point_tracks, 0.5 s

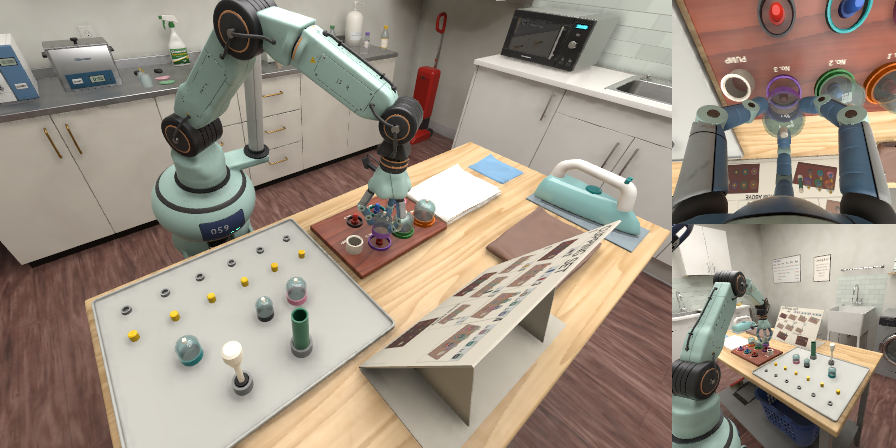R 115 -9 774, -4 76 65, 100 0 6, 42, tips 0 -29 146, 25 14 145, -26 15 146. Base. Camera 588, 4 -76 -65
0: (389.8, 177.6, 0.696)
1: (369.6, 219.4, 0.772)
2: (394.8, 219.5, 0.776)
3: (0.000, -0.029, 0.146)
4: (0.025, 0.014, 0.145)
5: (-0.026, 0.015, 0.146)
base: (0.000, 0.000, 0.000)

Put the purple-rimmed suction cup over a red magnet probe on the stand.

0: (388.4, 181.6, 0.703)
1: (371.7, 222.6, 0.780)
2: (390.8, 222.6, 0.782)
3: (0.000, -0.014, 0.140)
4: (0.005, 0.003, 0.136)
5: (-0.007, 0.002, 0.137)
